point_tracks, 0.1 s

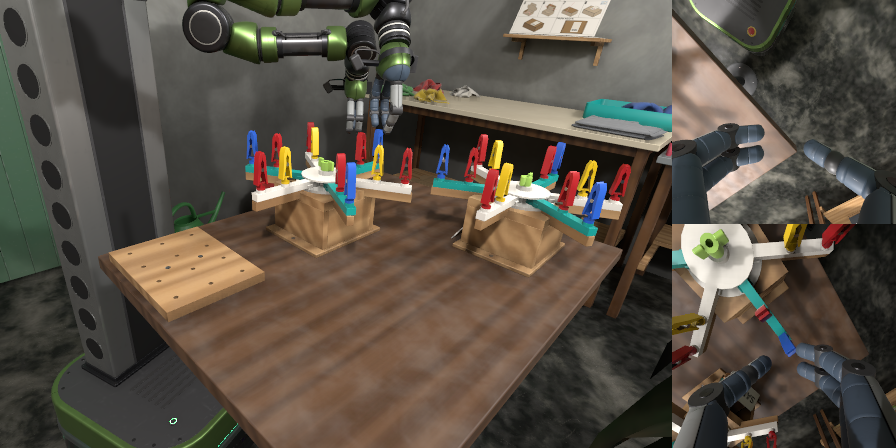R 99 -207 849, -10 86 51, -23 -52 82, 26, tips 0 -22 145, 12 21 147, -12 21 146. L 45 -251 1130, -5 91 42, -1 -42 91, 37, tips 0 28 130, 12 -27 131, -12 -26 131. Base. Camera 354, 5 -91 -42
0: (392.9, 60.0, 0.788)
1: (387.0, 125.5, 0.830)
2: (379.6, 118.3, 0.869)
3: (0.000, -0.022, 0.145)
4: (0.012, 0.021, 0.147)
5: (-0.012, 0.021, 0.146)
10: (354.7, 84.7, 1.079)
11: (351.1, 128.5, 1.156)
12: (352.1, 133.1, 1.104)
13: (0.000, 0.028, 0.130)
14: (0.012, -0.027, 0.131)
15: (-0.012, -0.026, 0.131)
base: (0.000, 0.000, 0.000)

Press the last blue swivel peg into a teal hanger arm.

0: (393.3, 58.0, 0.787)
1: (387.3, 123.7, 0.829)
2: (379.9, 116.6, 0.867)
3: (0.000, -0.022, 0.146)
4: (0.012, 0.022, 0.147)
5: (-0.012, 0.022, 0.146)
10: (354.8, 84.7, 1.079)
11: (351.2, 128.5, 1.156)
12: (352.1, 133.2, 1.104)
